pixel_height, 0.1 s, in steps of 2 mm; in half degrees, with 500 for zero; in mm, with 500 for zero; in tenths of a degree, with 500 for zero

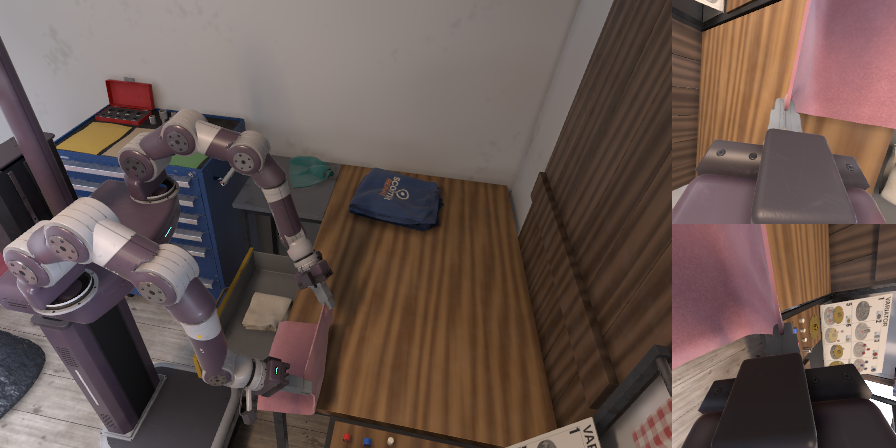R -41 954 540, 83 54 10, 55 -83 -11, 3. L 10 952 793, 48 69 -53, -76 64 15, 3. Base. Camera 1865, 2 64 77, 100 -3 0

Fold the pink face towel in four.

R294387452499500497497 L318304453500499498497 B500500500
